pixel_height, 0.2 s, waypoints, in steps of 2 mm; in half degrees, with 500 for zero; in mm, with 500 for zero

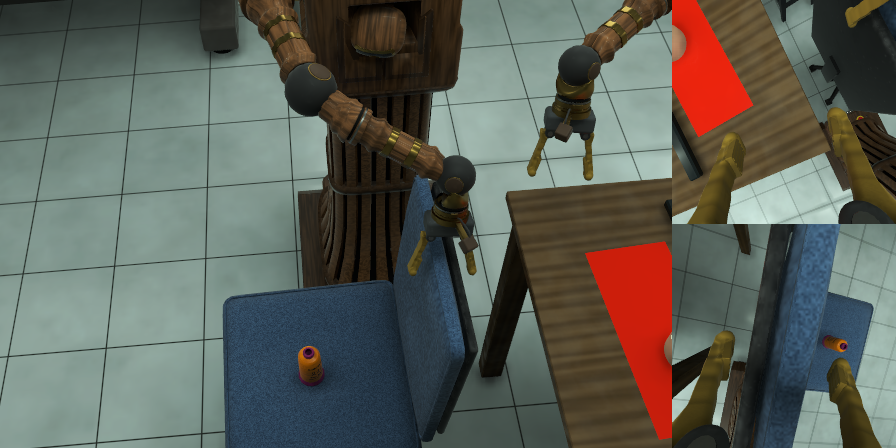R 157 1310 834, -7 94 -32, -99 -9 -5, 100. L 386 1197 977, -5 92 -38, -99 0 12, 90. Camera 2183, -3 81 58, 100 4 0

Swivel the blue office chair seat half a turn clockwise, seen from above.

R444255456 L559169493500500500500
